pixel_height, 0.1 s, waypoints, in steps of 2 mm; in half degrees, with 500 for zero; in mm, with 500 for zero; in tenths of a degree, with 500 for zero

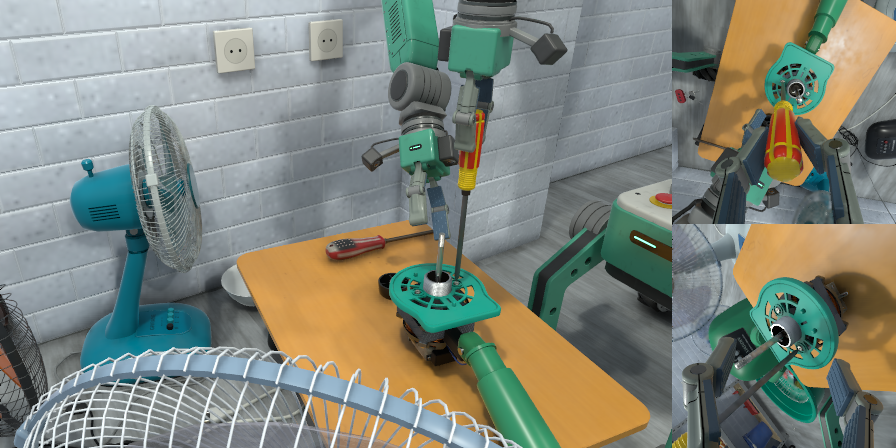R 132 378 710, 3 71 -70, 49 60 63, 81. L 164 232 668, -2 100 -1, -52 -2 -85, 24. Base. Camera 788, 0 46 89, 100 0 0

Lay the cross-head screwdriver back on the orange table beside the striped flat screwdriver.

R431216214490486511500 L471126285500500500476 B500500500
